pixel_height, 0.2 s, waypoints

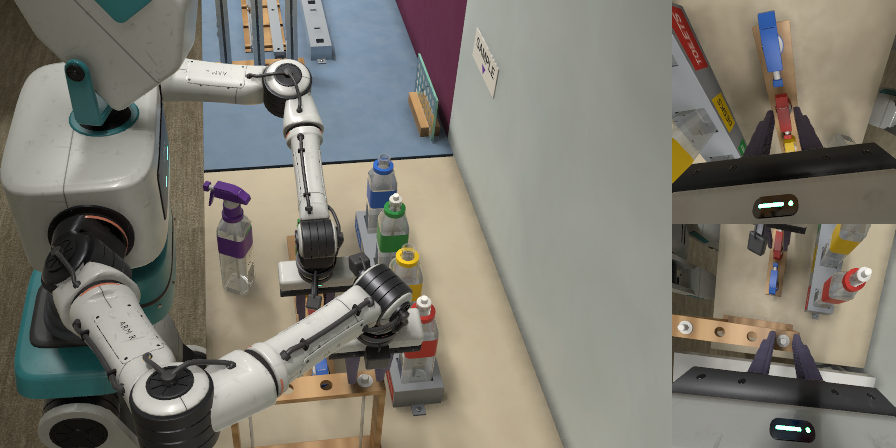R 64 1004 738, -3 97 25, 99 0 13, 32. L -19 1175 995, -2 98 19, -99 0 -12, 36. Base. Camera 1241, 1 68 73, 100 -2 0

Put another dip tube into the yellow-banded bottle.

R364372237500500500468 L313315065 B500500500
